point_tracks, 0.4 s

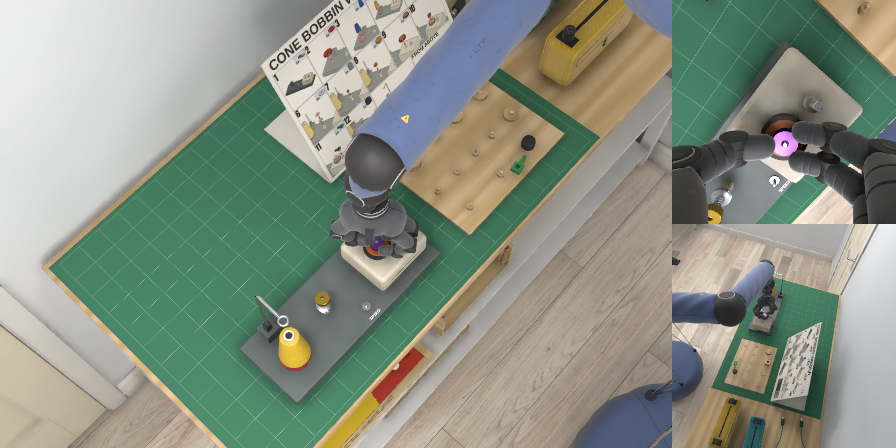R 73 36 1563, 9 38 92, 99 9 -13, 13, tips 0 -20 158, 15 16 161, -15 16 160. Base. Camera 2366, -6 -43 -90
0: (372.2, 216.9, 1.452)
1: (366.4, 241.9, 1.565)
2: (384.6, 243.6, 1.560)
3: (0.000, -0.020, 0.158)
4: (0.015, 0.016, 0.161)
5: (-0.015, 0.016, 0.160)
base: (0.000, 0.000, 0.000)

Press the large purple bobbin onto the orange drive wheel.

0: (372.0, 216.1, 1.450)
1: (365.6, 241.1, 1.563)
2: (385.2, 243.2, 1.558)
3: (0.000, -0.022, 0.158)
4: (0.015, 0.018, 0.161)
5: (-0.015, 0.017, 0.160)
